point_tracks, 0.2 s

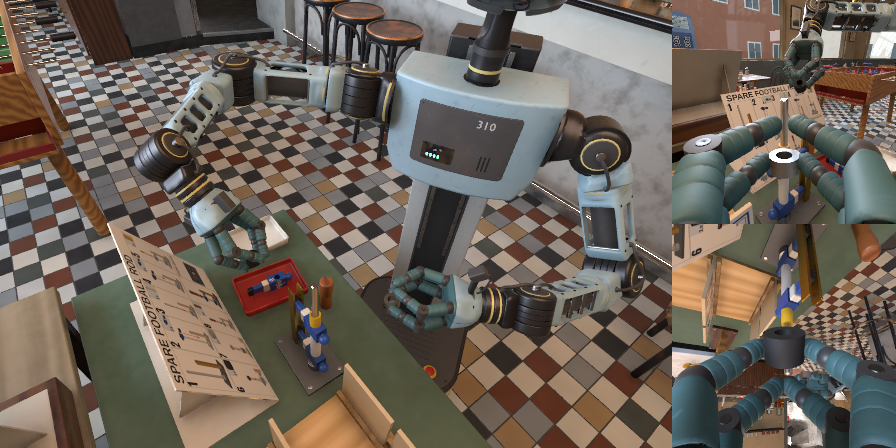R -143 56 685, 60 75 30, 45 -62 65, 25, tips 19 -20 131, 19 21 130, -19 5 131, -19 -6 131. L 105 120 657, -99 -10 6, 12 -69 71, 4, tips 19 11 129, 19 -9 128, -19 -18 131, -19 19 131. Base. Camera 847, 3 -71 -70
0: (206.4, 202.7, 0.649)
1: (246.2, 263.2, 0.670)
2: (261.0, 246.3, 0.699)
3: (0.019, -0.020, 0.131)
4: (0.019, 0.021, 0.130)
5: (-0.019, 0.005, 0.131)
6: (-0.019, -0.006, 0.131)
10: (468.9, 302.3, 0.650)
11: (396.9, 288.5, 0.666)
12: (396.9, 300.1, 0.649)
13: (0.019, 0.011, 0.129)
14: (0.019, -0.009, 0.128)
15: (-0.019, -0.018, 0.131)
16: (-0.019, 0.019, 0.131)
base: (0.000, 0.000, 0.000)

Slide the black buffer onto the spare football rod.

0: (220.5, 202.7, 0.653)
1: (266.9, 256.7, 0.639)
2: (278.5, 245.6, 0.657)
3: (0.019, -0.012, 0.129)
4: (0.019, 0.009, 0.126)
5: (-0.019, -0.008, 0.124)
6: (-0.019, 0.007, 0.125)
10: (468.9, 302.2, 0.650)
11: (397.0, 288.4, 0.666)
12: (396.9, 299.9, 0.649)
15: (-0.019, -0.009, 0.128)
16: (-0.019, 0.009, 0.128)
